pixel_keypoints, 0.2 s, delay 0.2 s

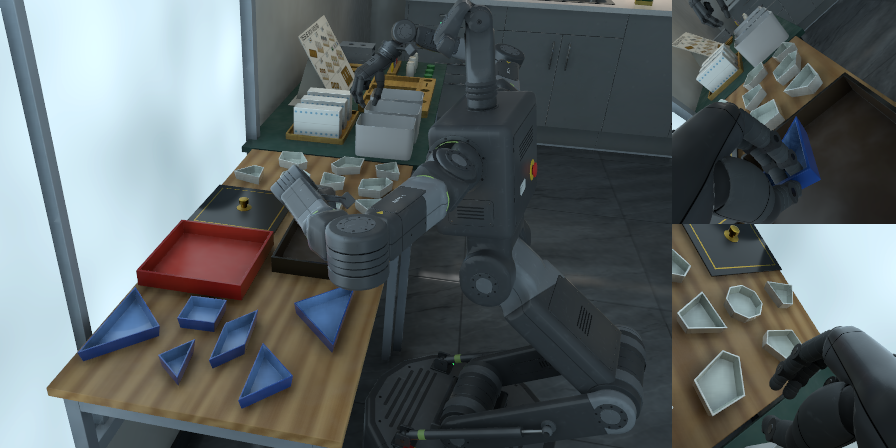R 96 -362 1879, -2 87 49, -95 14 -29, 22, tips 15 28 125, 23 65 126, 6 65 125, -10 40 66, -21 39 60. L -24 4 1429, 6 72 69, -30 67 -68, 0, tips 15 -39 124, 24 -52 125, 6 -53 125, -10 -43 56, -22 -42 51. Base. Camera 797, 2 -87 -49

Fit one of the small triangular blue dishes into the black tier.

R533257501539316501523318500t500499500i500500500m500500500l500500500 L501425560507487556513480552t501489496i498505497m500504497r500500500l500500500
